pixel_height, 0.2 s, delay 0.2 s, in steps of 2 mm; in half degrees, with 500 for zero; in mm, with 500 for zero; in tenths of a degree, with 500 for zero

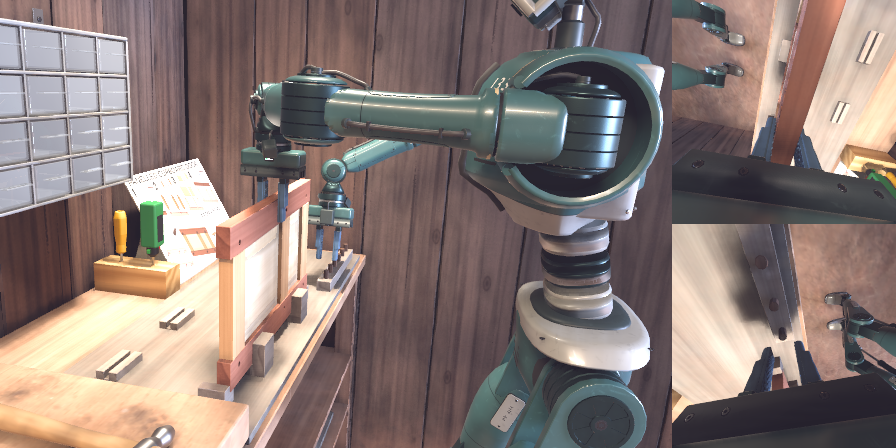R -3 417 1337, -4 98 -20, 98 -1 -22, 30. L -107 244 1020, 0 100 0, -98 0 21, 24. Base. Camera 1279, 1 24 97, 100 -5 0

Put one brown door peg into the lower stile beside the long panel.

R326255429500500500500 L271214517500500500476
